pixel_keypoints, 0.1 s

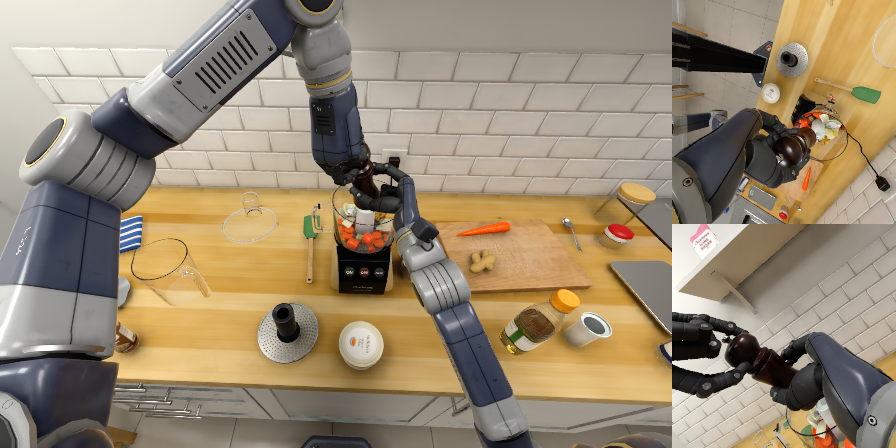R 53 -83 527, -78 -40 48, 56 -78 28, 35, tips 15 21 124, 23 71 125, 6 71 125, -10 43 56, -22 42 51. L 29 -119 463, 49 7 87, 26 -96 -8, 41, tips 15 -17 124, 24 -73 125, 6 -74 125, -10 -43 56, -22 -42 50. Base. Head 2 46. Camera 656, 0 -69 -72

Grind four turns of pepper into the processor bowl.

R583468499521446503532423495t504522495i499490498m500491497r500500500l501499501 L476356500520374501512415499t500494499i499503499m500503499r500500500l500500500 B500500500 E500500
